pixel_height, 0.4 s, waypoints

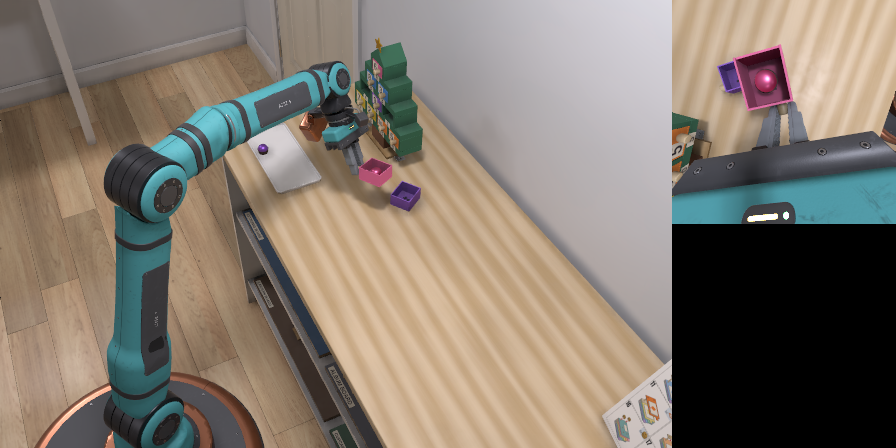R 16 1200 1365, 29 89 -34, -61 -11 -78, 12. Base. Camera 1322, -2 71 70, 100 3 0

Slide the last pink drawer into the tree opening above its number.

R354150129499441498488 B500500500
